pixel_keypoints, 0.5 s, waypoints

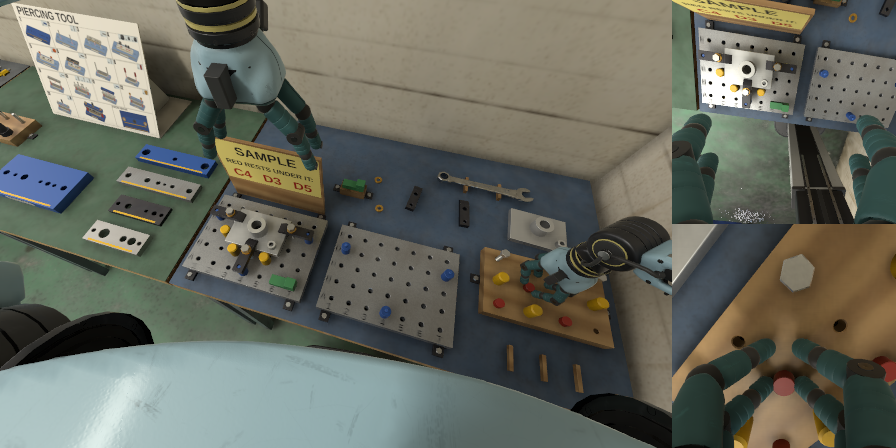R 450 131 605, 6 46 89, 45 78 -43, 12, tips 19 -14 131, 19 14 131, -19 16 132, -19 -17 132. L -95 -102 353, 0 49 87, 99 13 -7, 112, tips 19 66 131, 19 -66 131, -19 -66 131, -19 66 131. Base. Camera 634, 0 -49 -87

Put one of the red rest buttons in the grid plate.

R744539412693559432708582425t500499500i500500500m500494498r500506498 L397236500 B500500500
